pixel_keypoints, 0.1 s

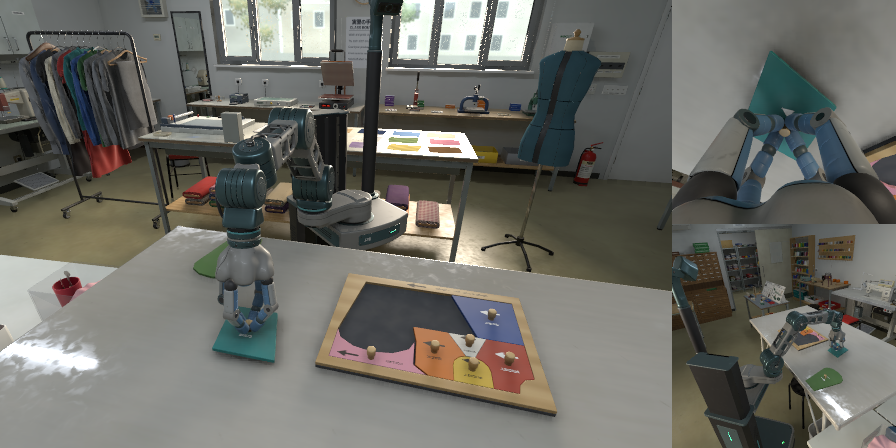R -171 189 689, -2 97 26, 94 11 -33, 10, tips 0 -13 157, 15 0 157, 0 15 157, -14 0 158. Base. Camera 516, 1 -89 -45

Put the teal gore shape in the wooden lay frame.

R421534494418621492427624496t500515492i477500487m500479488r524500486 B500500500
